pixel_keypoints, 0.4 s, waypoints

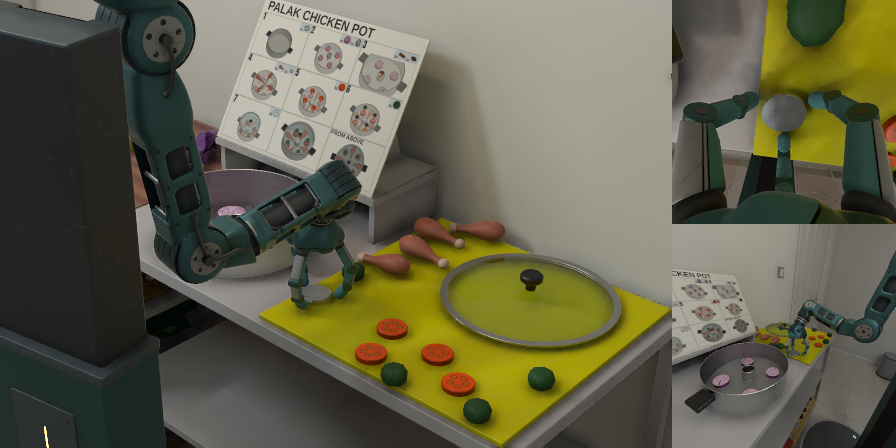R -36 116 1862, -1 89 45, 49 40 -78, 66, tips 0 -42 152, 36 21 153, -36 21 153. Base. Camera 978, 1 -89 -46

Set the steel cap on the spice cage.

R478508500468584499489614502t500505500i495497500m505498500 B500500500
